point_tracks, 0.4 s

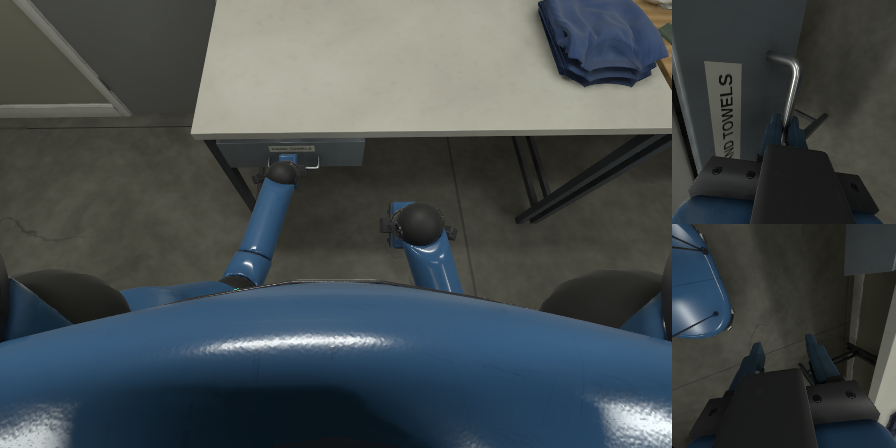R 140 5 721, 0 2 100, 0 -100 2, 59. L -135 -179 954, 0 -28 96, 2 96 28, 12. Base. Head 0 69. Camera 1525, 0 -36 -93
0: (404.1, 224.2, 0.601)
1: (392.6, 241.3, 0.720)
2: (392.5, 208.7, 0.722)
10: (287.3, 171.2, 0.839)
11: (293.4, 172.2, 0.958)
12: (292.8, 162.1, 0.950)
base: (0.000, 0.000, 0.000)
head: (-0.002, 1.201)

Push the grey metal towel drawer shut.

0: (404.0, 224.0, 0.601)
1: (392.6, 241.2, 0.720)
2: (392.4, 208.5, 0.722)
10: (287.7, 168.5, 0.842)
11: (293.4, 167.9, 0.960)
12: (293.1, 161.6, 0.955)
